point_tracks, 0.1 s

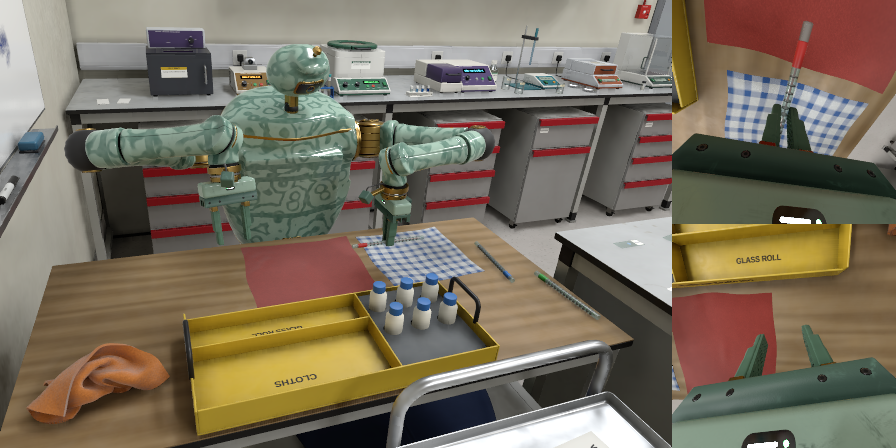R -219 26 1060, 8 97 23, -88 18 -44, 49. L 133 39 1261, -5 90 44, -33 -43 84, 10. Base. Camera 1462, 5 -90 -44
0: (225.1, 179.6, 1.032)
1: (248.1, 232.1, 1.075)
2: (216.8, 238.3, 1.045)
10: (392.2, 194.9, 1.208)
11: (384.9, 235.7, 1.273)
12: (389.9, 241.1, 1.248)
base: (0.000, 0.000, 0.000)

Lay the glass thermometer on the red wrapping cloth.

0: (225.1, 179.7, 1.032)
1: (248.1, 232.2, 1.075)
2: (216.8, 238.4, 1.045)
10: (373.2, 192.8, 1.216)
11: (366.8, 233.6, 1.280)
12: (371.0, 238.5, 1.257)
